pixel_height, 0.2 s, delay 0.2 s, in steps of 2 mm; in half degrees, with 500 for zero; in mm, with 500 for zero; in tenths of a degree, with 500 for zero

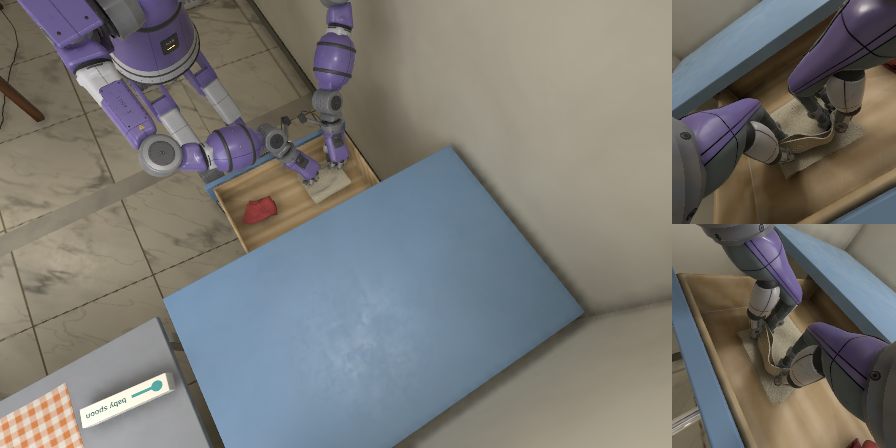R -82 1088 598, -4 99 13, 90 10 -42, 0, tips 15 38 126, 21 52 126, 4 53 127, -13 47 122. L -9 1088 635, -13 99 4, -46 -10 88, 0, tips 16 -37 126, 22 -52 126, 4 -48 126, -13 -47 122. Base. Camera 1785, 1 93 36, 100 -1 0

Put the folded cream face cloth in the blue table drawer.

R306173347500500500517t500489498i500514500m500514499r499519501 L329163348500500500517t499511499i500484500m500483500r500480500 B500500500
